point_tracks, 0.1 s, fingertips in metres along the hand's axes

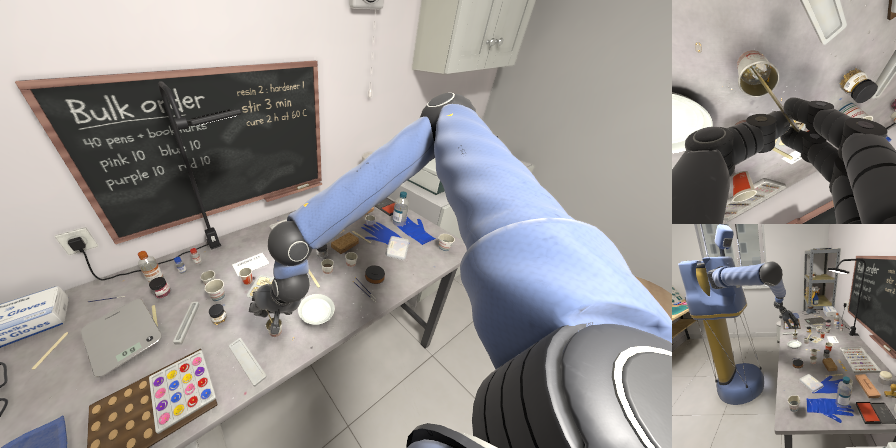R -193 245 791, -38 45 81, -92 -27 -28, 0, tips 0 -6 176, 15 9 178, -15 8 177. Base. Head -34 36. Camera 772, 0 -81 -59
0: (276.7, 298.2, 0.694)
1: (271.7, 308.2, 0.794)
2: (264.9, 306.9, 0.789)
3 thumb: (0.000, -0.006, 0.176)
4 index: (0.015, 0.009, 0.178)
5 middle: (-0.015, 0.008, 0.177)
base: (0.000, 0.000, 0.000)
head: (-0.601, 0.621)

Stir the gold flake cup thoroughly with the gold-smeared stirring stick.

0: (279.1, 296.9, 0.698)
1: (273.8, 307.0, 0.798)
2: (267.0, 305.8, 0.792)
3 thumb: (0.000, -0.002, 0.174)
4 index: (0.015, 0.005, 0.176)
5 middle: (-0.015, 0.006, 0.176)
head: (-0.600, 0.621)
